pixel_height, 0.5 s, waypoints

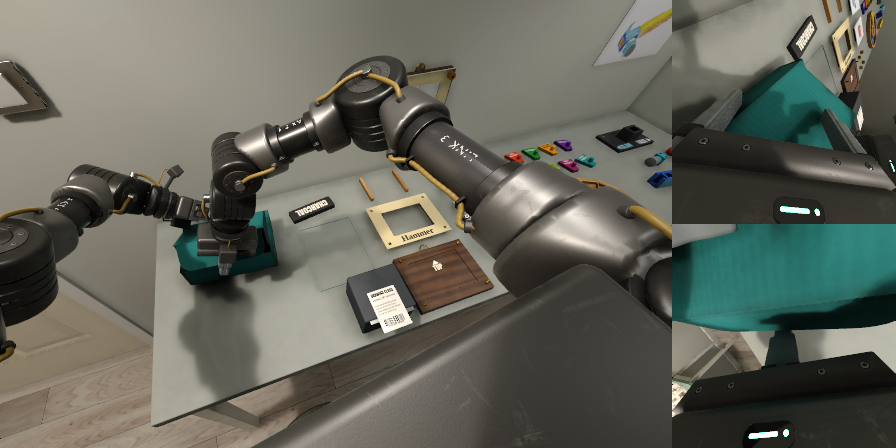R -250 576 330, -31 94 -14, 91 34 22, 0. L -284 575 471, 74 64 20, 64 -58 -50, 110. Base. Head -26 52. Camera 669, 0 78 62, 100 0 0

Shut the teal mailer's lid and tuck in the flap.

R226258085510500503501 L224219093500500500499 B500500500
